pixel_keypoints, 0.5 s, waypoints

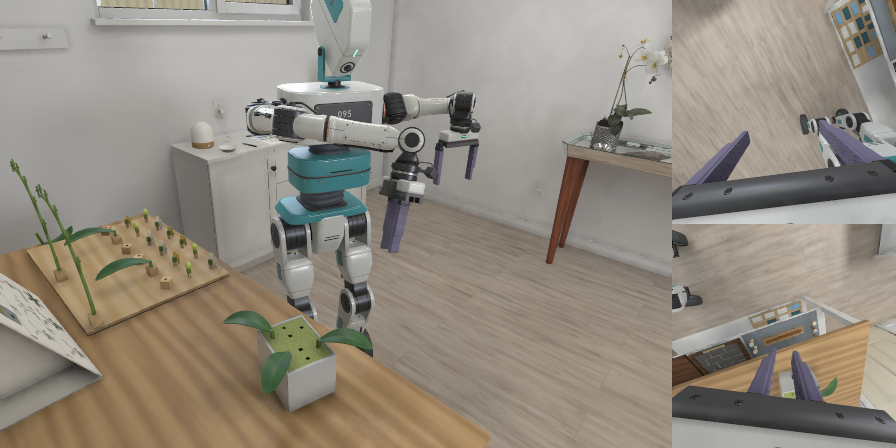R 132 54 1065, -18 97 13, 37 19 -91, 28. L 403 -158 1494, -2 90 43, -90 17 -40, 128. Base. Camera 713, 2 -90 -43

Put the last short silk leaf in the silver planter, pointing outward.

R562461499548529500557536500 L620380499598435499631427499 B483500489
